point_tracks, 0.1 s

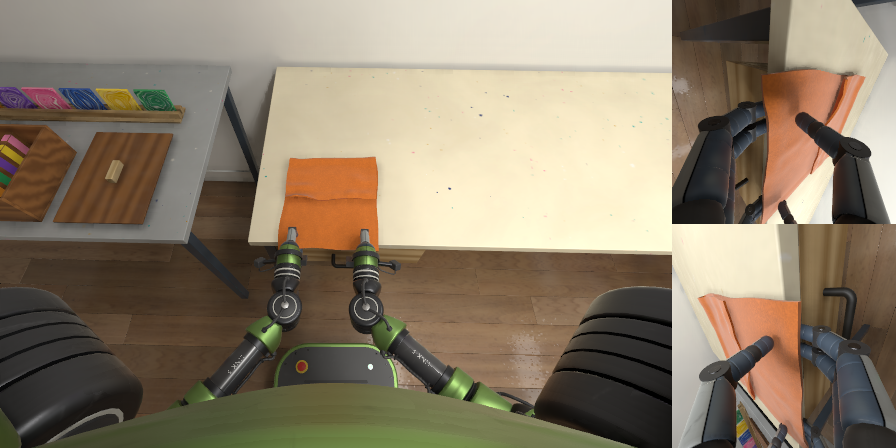R 73 56 861, 3 -31 95, -3 95 31, 23, tips 0 -20 146, 12 20 147, -12 20 147. L -112 51 863, -1 -31 95, -1 -95 -31, 24, tips 0 21 145, 12 -19 147, -12 -20 147. Base. Head 0 63. Camera 1603, 0 -45 -89
0: (364.3, 261.9, 0.746)
1: (362.1, 236.1, 0.854)
2: (361.3, 250.5, 0.867)
3: (0.000, -0.020, 0.146)
4: (0.012, 0.020, 0.147)
5: (-0.012, 0.020, 0.147)
10: (288.3, 260.1, 0.748)
11: (293.9, 234.2, 0.856)
12: (294.6, 249.0, 0.869)
13: (0.000, 0.021, 0.145)
14: (0.012, -0.019, 0.147)
15: (-0.012, -0.020, 0.147)
base: (0.000, 0.000, 0.000)
head: (0.001, 1.100)

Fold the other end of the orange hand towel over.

0: (364.5, 262.3, 0.743)
1: (362.2, 237.8, 0.852)
2: (361.5, 249.4, 0.862)
3: (0.000, -0.015, 0.146)
4: (0.012, 0.015, 0.147)
5: (-0.012, 0.015, 0.147)
10: (288.1, 260.6, 0.745)
11: (293.7, 235.9, 0.853)
12: (294.3, 248.0, 0.864)
13: (0.000, 0.017, 0.145)
14: (0.012, -0.014, 0.147)
15: (-0.012, -0.015, 0.147)
